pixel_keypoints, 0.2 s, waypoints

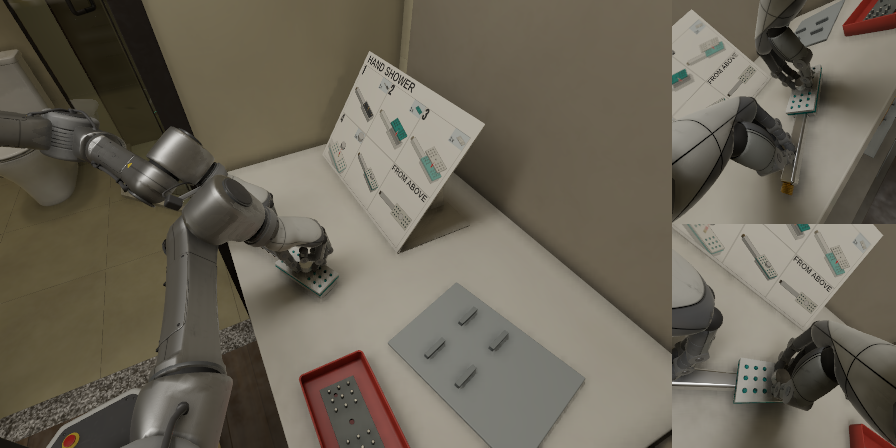R -60 76 665, 5 71 70, 90 -33 27, 16, tips 16 33 133, 26 66 134, 5 65 135, -11 47 60. L -165 27 739, 6 71 70, -100 2 7, 0, tips 18 -46 133, 25 -57 135, 7 -58 135, -11 -44 67. Base. Camera 565, -5 -71 -71

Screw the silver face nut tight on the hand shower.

R461490499464558502474552496t500509497i499496499m500495498r500499500 L411458509419520508428520508t499503501i500499500m500500500r500500501 B500500500
